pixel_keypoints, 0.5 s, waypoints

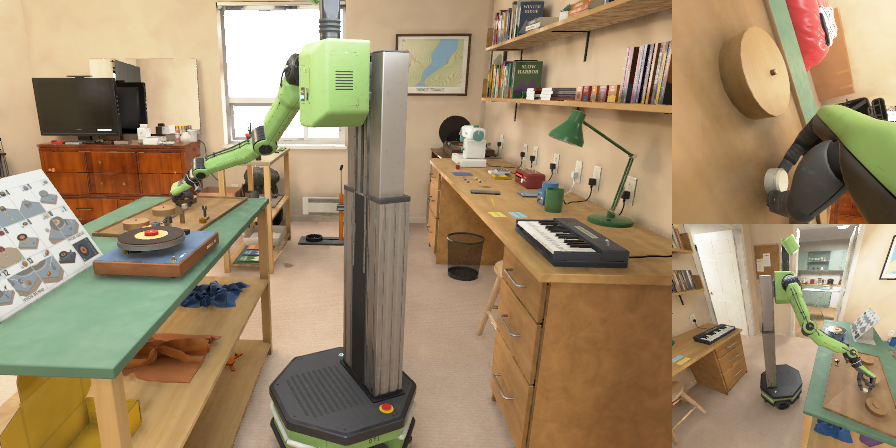R -638 -83 1968, -2 63 77, -100 1 -3, 10, tips 15 29 124, 16 65 125, 6 43 71, -10 40 63. Base. Camera 475, 0 -96 -27

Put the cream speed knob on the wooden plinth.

R341435498350465498346464498t501510497i501491497m500500493r500501493 B500500500
